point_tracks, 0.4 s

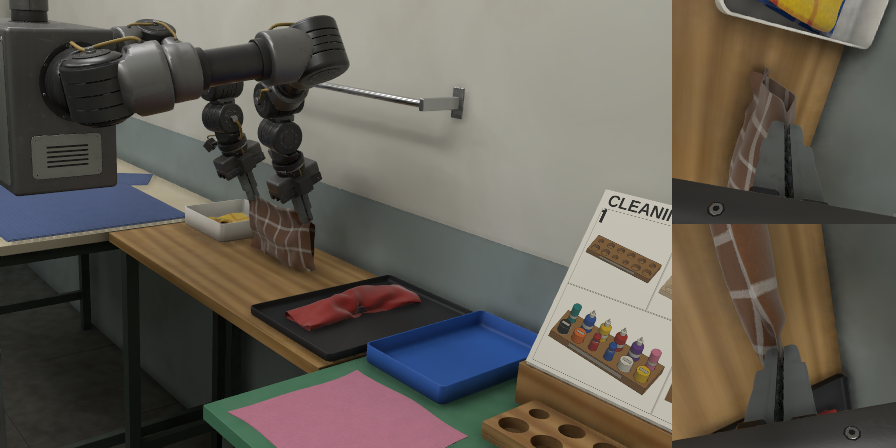R -67 -16 1733, 24 81 53, 74 -51 44, 3. L -202 -72 1897, 28 83 48, 74 -51 44, 2. Base. Camera 598, 5 -96 -27
0: (290.2, 169.6, 1.669)
1: (300.7, 218.2, 1.728)
2: (308.5, 213.0, 1.738)
10: (234.7, 149.9, 1.839)
11: (255.3, 191.0, 1.902)
12: (248.0, 195.5, 1.892)
base: (0.000, 0.000, 0.000)

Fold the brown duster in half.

0: (273.6, 186.8, 1.652)
1: (288.4, 232.9, 1.716)
2: (295.1, 227.7, 1.725)
10: (218.5, 165.7, 1.822)
11: (242.9, 204.0, 1.889)
12: (235.3, 209.6, 1.879)
